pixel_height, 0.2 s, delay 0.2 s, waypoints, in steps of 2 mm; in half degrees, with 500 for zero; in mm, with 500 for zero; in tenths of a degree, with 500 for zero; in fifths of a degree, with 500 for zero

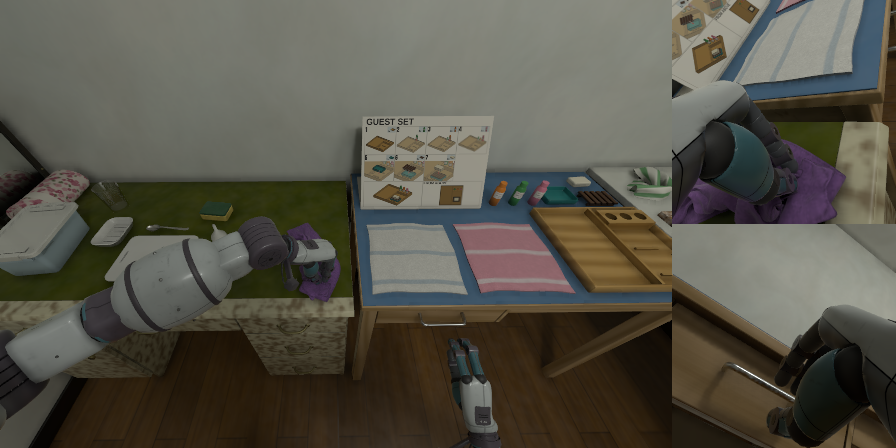R 311 737 249, -1 24 97, 0 -97 24, 26, tips 21 35 153, 30 81 154, 5 81 154. L -42 634 411, 2 100 2, -78 3 -63, 0, tips 22 -48 154, 30 -65 156, 7 -60 155. Base. Head 0 46. Camera 1394, 0 72 70, 100 0 0

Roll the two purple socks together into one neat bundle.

R453350328500500500499t500501499i500500500m500501501 L320283384500499500501t504464484i499524489m501510494 B500500500
